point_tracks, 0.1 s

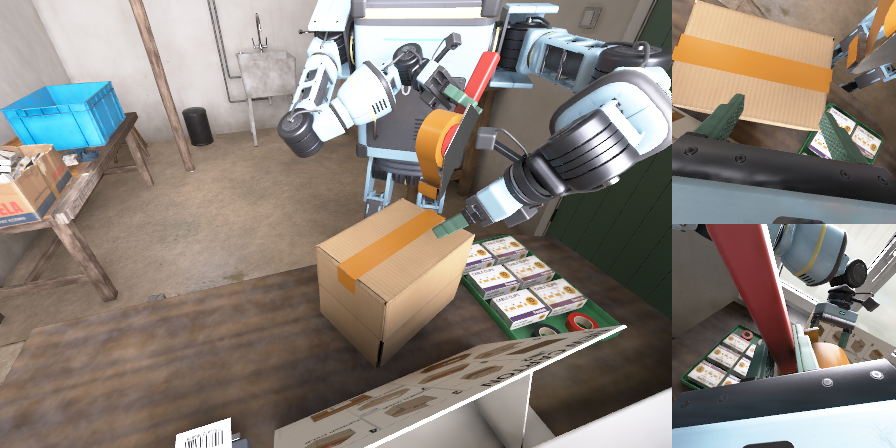R 277 -237 638, 49 69 -54, -64 -14 -76, 22. L 212 -9 542, -38 36 85, 76 -40 51, 93. Base. Camera 586, -2 -80 -59
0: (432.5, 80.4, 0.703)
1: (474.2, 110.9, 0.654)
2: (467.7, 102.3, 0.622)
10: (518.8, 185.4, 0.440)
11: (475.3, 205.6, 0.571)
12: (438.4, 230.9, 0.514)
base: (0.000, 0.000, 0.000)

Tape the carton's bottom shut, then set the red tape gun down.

0: (431.0, 73.2, 0.700)
1: (471.1, 100.9, 0.643)
2: (467.9, 96.4, 0.627)
10: (518.5, 185.8, 0.441)
11: (475.0, 205.8, 0.572)
12: (438.3, 231.1, 0.515)
